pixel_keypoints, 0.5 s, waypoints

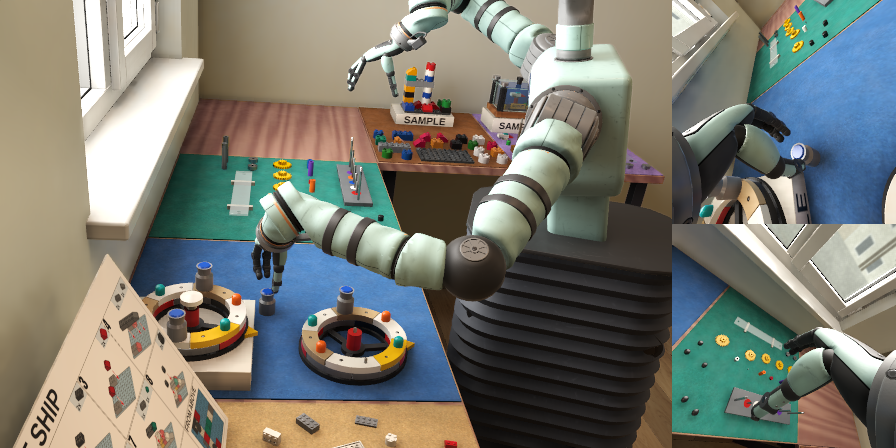R 82 -295 1498, -8 90 43, -96 -18 21, 81, tips 13 -10 103, 18 89 104, 3 90 105. L -116 97 1192, -7 90 43, 44 41 -79, 38, tips 13 -14 104, 18 -64 105, 4 -64 105. Base. Camera 1428, 8 -90 -43

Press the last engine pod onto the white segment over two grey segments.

R541216500558303500514294500 L435491501439596499426570503t500500500i501500500m500501500 B500500500
